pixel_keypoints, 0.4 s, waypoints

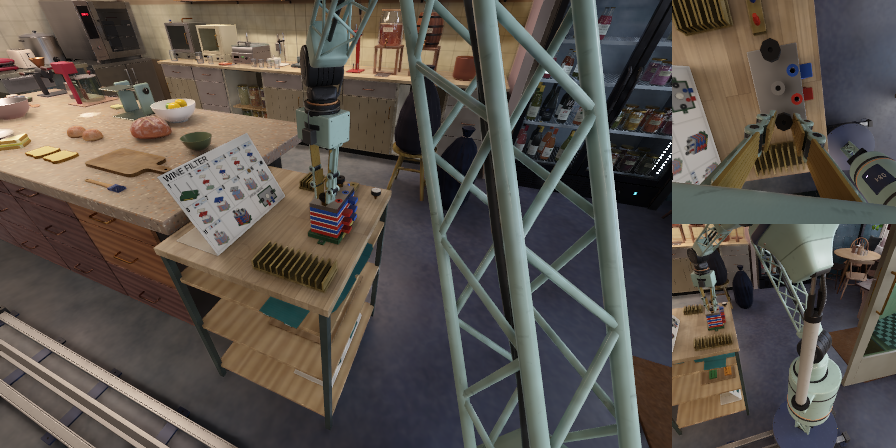R -34 -95 865, 0 80 61, 76 40 -52, 32. Base. Head -16 37. Camera 1465, 0 -80 -60

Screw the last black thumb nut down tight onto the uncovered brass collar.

R487396501487446504489457497 B500500500 E501500
